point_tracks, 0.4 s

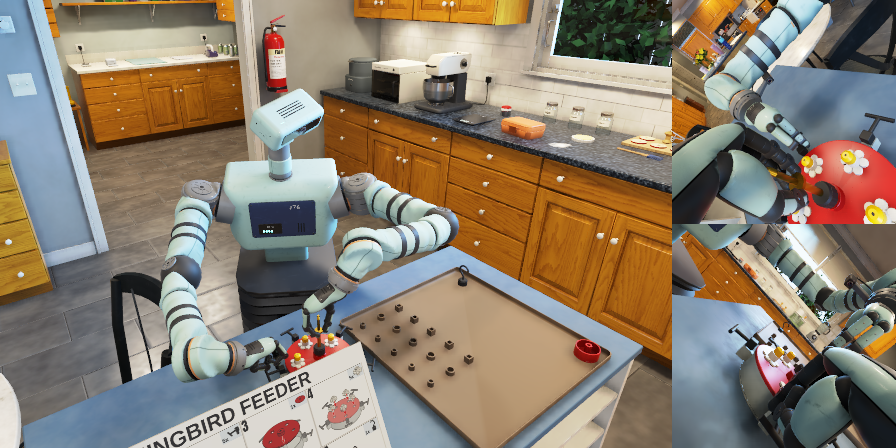R -126 303 981, 35 70 62, 75 -61 26, 0, tips 18 37 68, 15 40 105, 5 37 63. L -37 224 969, 2 89 45, 90 -21 39, 10, tips 14 -24 104, 21 -49 106, 6 -44 105. Base. Camera 752, -1 -89 -45
0: (249.7, 334.5, 0.906)
1: (272.5, 368.6, 0.978)
2: (279.8, 362.1, 0.983)
3: (0.018, 0.037, 0.068)
4: (0.015, 0.040, 0.105)
5: (0.005, 0.037, 0.063)
10: (315.4, 281.9, 0.915)
11: (323.7, 327.4, 0.975)
12: (310.9, 331.6, 0.964)
13: (0.014, -0.024, 0.104)
14: (0.021, -0.049, 0.106)
15: (0.006, -0.044, 0.105)
base: (0.000, 0.000, 0.000)

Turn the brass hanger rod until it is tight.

0: (249.6, 334.5, 0.906)
1: (272.4, 368.6, 0.978)
2: (279.7, 362.1, 0.983)
3: (0.018, 0.037, 0.067)
10: (314.6, 281.8, 0.917)
11: (320.8, 330.4, 0.968)
12: (311.9, 328.6, 0.973)
13: (0.014, -0.034, 0.102)
14: (0.019, -0.041, 0.104)
15: (0.005, -0.042, 0.104)
